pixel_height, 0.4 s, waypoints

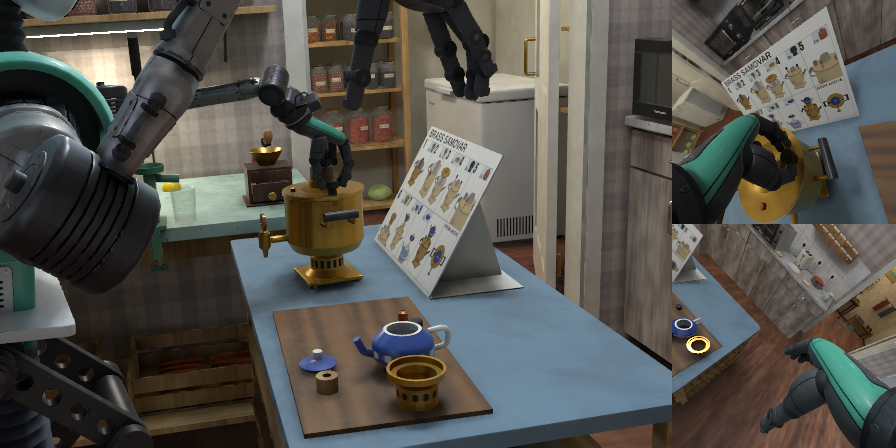R 65 79 752, 0 100 0, 91 -1 42, 96, tips 15 -12 123, 21 106 124, 4 106 125, -13 107 122, -28 104 102. L -26 327 1537, 0 100 0, -82 0 -57, 28, tips 15 -25 124, 23 -68 125, 6 -68 125, -10 -40 66, -21 -39 59. Base. Camera 546, -1 26 97, 100 5 0

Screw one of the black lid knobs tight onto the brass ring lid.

R409089468499501501500 L331181218500500500476t500494500i500508500m500508500r500500500l500499499 B500499500
